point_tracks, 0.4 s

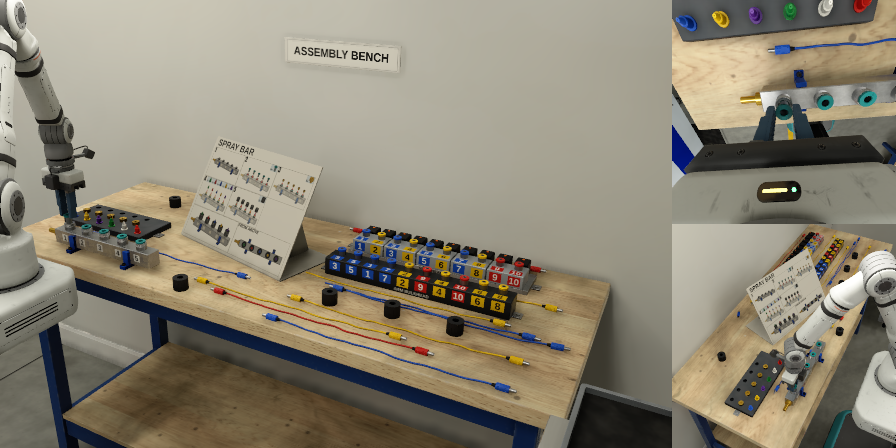R -723 -32 1764, -1 93 37, 88 19 -44, 24. Base. Camera 741, 1 -93 -38
0: (60.8, 168.4, 1.720)
1: (61.4, 209.6, 1.774)
2: (72.8, 212.6, 1.754)
base: (0.000, 0.000, 0.000)

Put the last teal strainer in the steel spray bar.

0: (61.7, 174.7, 1.726)
1: (63.1, 215.8, 1.779)
2: (72.9, 218.4, 1.762)
